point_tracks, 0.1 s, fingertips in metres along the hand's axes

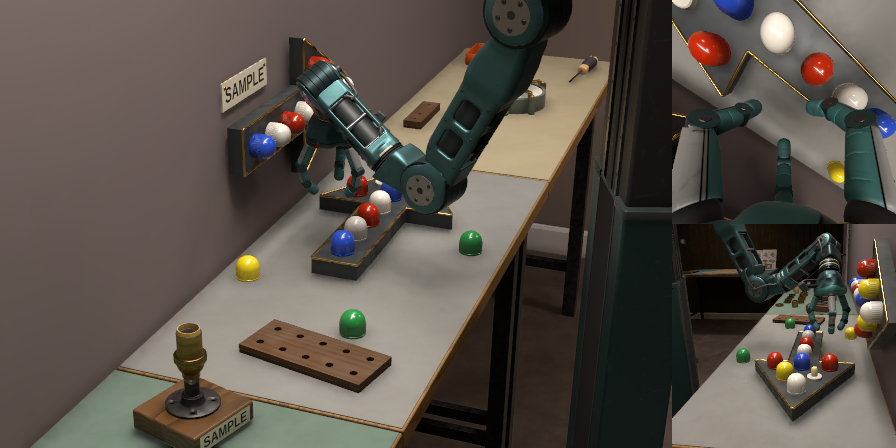R -4 -76 2098, 3 86 50, -24 50 -83, 60, tips 0 -38 152, 33 19 152, -33 19 152. Base. Camera 887, 0 -91 -41
0: (331.0, 124.3, 2.038)
1: (338.1, 172.6, 2.132)
2: (327.8, 192.6, 2.065)
3 thumb: (0.000, -0.038, 0.152)
4 index: (0.033, 0.019, 0.152)
5 middle: (-0.033, 0.019, 0.152)
base: (0.000, 0.000, 0.000)

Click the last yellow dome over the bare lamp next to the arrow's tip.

0: (318.1, 135.6, 1.989)
1: (324.8, 182.8, 2.087)
2: (316.0, 205.0, 2.020)
4 index: (0.034, 0.019, 0.152)
base: (0.000, 0.000, -0.001)
